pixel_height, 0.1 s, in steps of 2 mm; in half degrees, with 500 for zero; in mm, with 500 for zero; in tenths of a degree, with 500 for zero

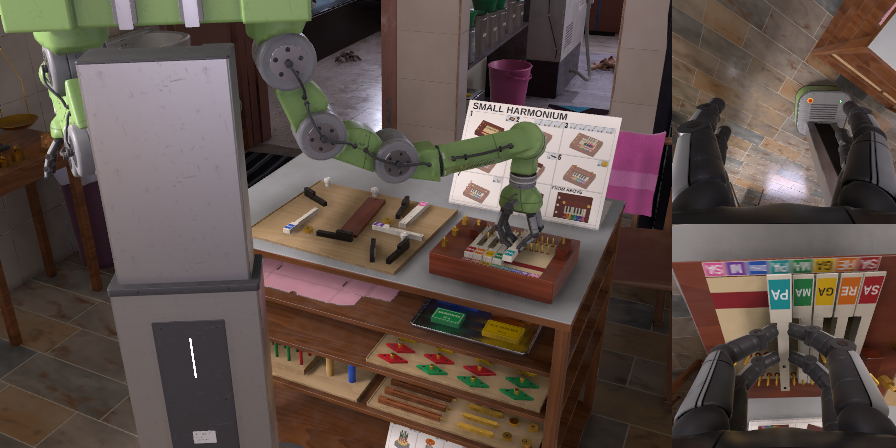R 395 846 1545, -1 100 0, -85 -1 52, 7, tips 18 -12 145, 18 11 145, -18 11 145, -18 -12 145. L -668 704 1734, 0 100 0, 100 0 2, 126, tips 18 74 147, 18 -74 147, -18 -74 147, -18 74 147. Base. Camera 1715, -2 45 89, 100 4 0

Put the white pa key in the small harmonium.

R516242434500500500493t500511495i500483492m500488495r500513495 L079169506500500500500 B500500500
